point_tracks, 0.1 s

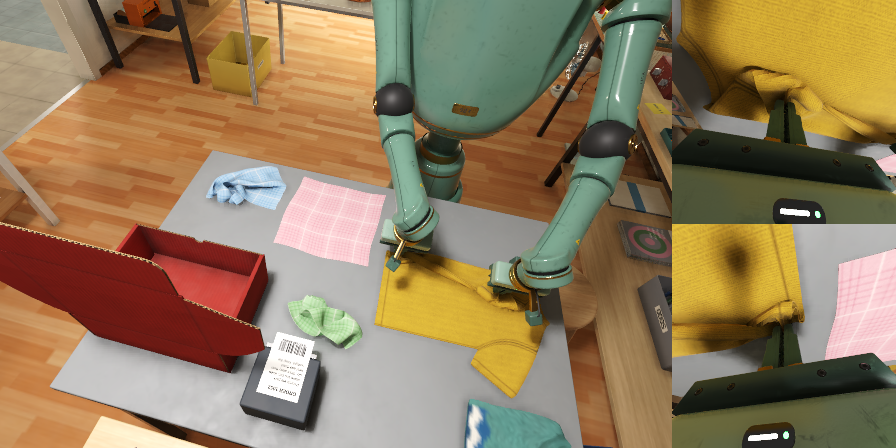R 161 63 932, 1 36 93, -97 -22 10, 3. L 387 152 870, 1 36 93, -97 -23 9, 3. Base. Camera 784, 6 -62 -79
0: (406.9, 231.8, 0.820)
1: (403.3, 248.9, 0.930)
2: (394.3, 246.8, 0.933)
10: (522.9, 276.0, 0.758)
11: (494.1, 286.1, 0.871)
12: (504.1, 288.6, 0.869)
base: (0.000, 0.000, 0.000)

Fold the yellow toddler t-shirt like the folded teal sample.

0: (407.0, 231.7, 0.820)
1: (402.8, 248.7, 0.931)
2: (394.8, 246.8, 0.933)
10: (523.1, 275.9, 0.758)
11: (495.0, 286.3, 0.871)
12: (503.6, 288.4, 0.869)
